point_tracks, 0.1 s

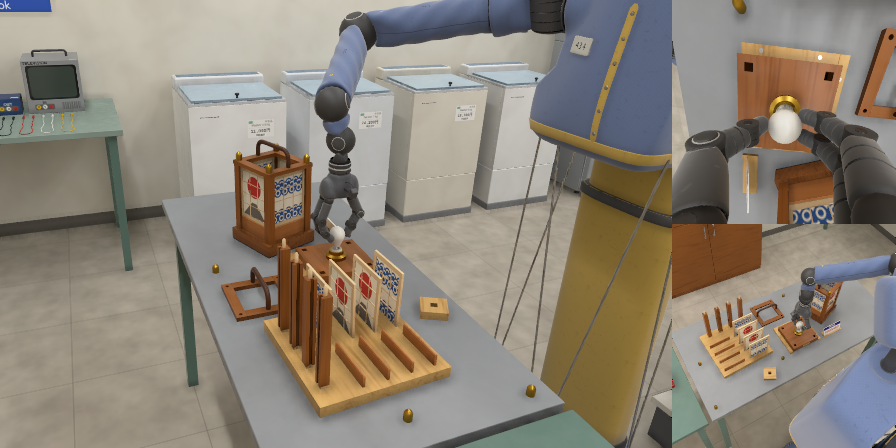R 4 22 1625, -3 91 42, -90 16 -41, 36, tips 0 -30 176, 15 28 178, -15 28 178. Base. Camera 1620, 4 -91 -42
0: (338.0, 190.6, 1.575)
1: (345.5, 229.3, 1.636)
2: (327.6, 232.5, 1.614)
3: (0.000, -0.030, 0.176)
4: (0.015, 0.028, 0.178)
5: (-0.015, 0.028, 0.178)
base: (0.000, 0.000, 0.000)

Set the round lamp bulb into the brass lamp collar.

0: (338.0, 190.5, 1.576)
1: (346.4, 229.1, 1.638)
2: (326.6, 232.6, 1.613)
3: (0.000, -0.034, 0.177)
4: (0.015, 0.031, 0.178)
5: (-0.015, 0.031, 0.178)
